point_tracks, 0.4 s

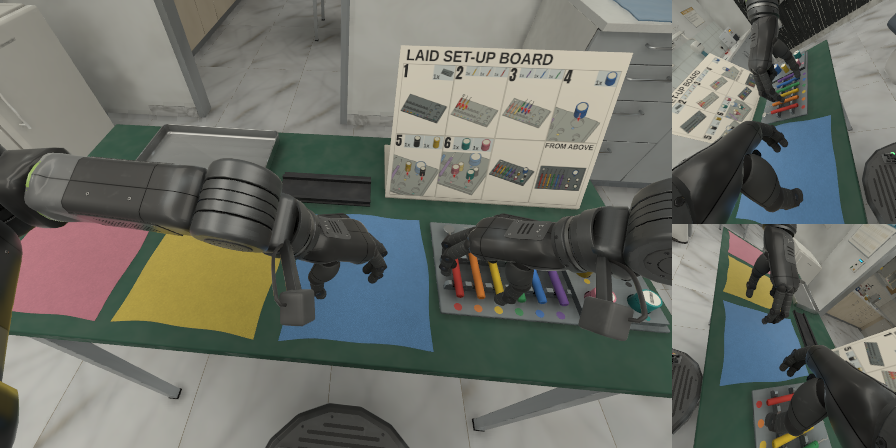R 199 82 445, 1 62 79, -75 -52 41, 63, tips 15 8 125, 24 86 125, 6 86 126, -10 41 66, -22 39 59. L 15 85 451, 1 62 78, -92 32 -24, 64, tips 15 -8 125, 24 -86 125, 6 -87 125, -10 -40 66, -21 -40 59. Base. Head 6 49. Camera 516, -1 -62 -78
0: (510.8, 229.9, 0.350)
1: (502.2, 297.9, 0.428)
2: (447.8, 263.5, 0.462)
3: (0.015, 0.008, 0.125)
4: (0.024, 0.086, 0.125)
5: (0.006, 0.086, 0.126)
6: (-0.010, 0.041, 0.066)
7: (-0.022, 0.039, 0.059)
10: (346.8, 231.3, 0.358)
11: (318.5, 291.7, 0.441)
12: (370.6, 270.7, 0.462)
13: (0.015, -0.008, 0.125)
14: (0.024, -0.086, 0.125)
15: (0.006, -0.087, 0.125)
16: (-0.010, -0.040, 0.066)
17: (-0.021, -0.040, 0.059)
base: (0.000, 0.000, 0.000)
head: (0.098, 0.850)

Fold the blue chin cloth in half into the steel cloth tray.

0: (488.2, 221.9, 0.366)
1: (480.5, 293.1, 0.439)
2: (435.9, 253.0, 0.481)
3: (0.015, 0.007, 0.124)
7: (-0.021, 0.039, 0.059)
10: (327.6, 218.9, 0.375)
11: (307.1, 284.9, 0.452)
12: (351.4, 254.8, 0.484)
14: (0.024, -0.087, 0.125)
17: (-0.021, -0.040, 0.060)
head: (0.101, 0.849)
